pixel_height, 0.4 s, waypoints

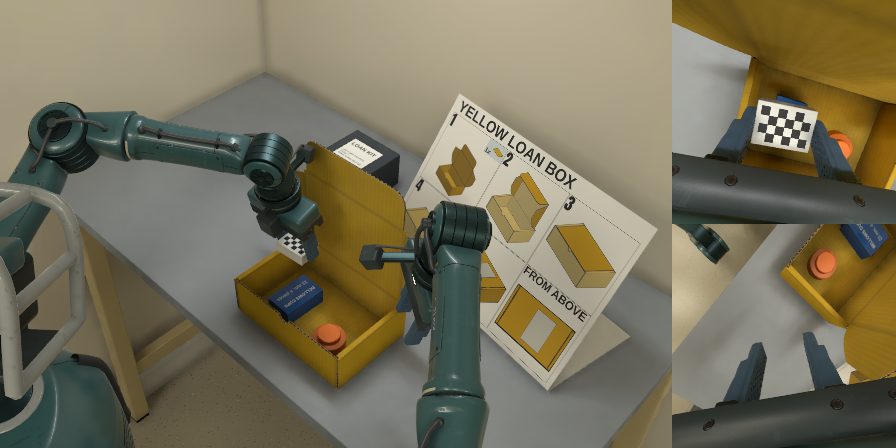R 101 810 696, -19 97 18, -17 -21 96, 40. L -62 879 921, 16 97 19, 75 1 -66, 55. Base. Camera 1006, 0 67 74, 100 0 0

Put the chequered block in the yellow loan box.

R415309202498529515500 L339269118500506499490 B500500500
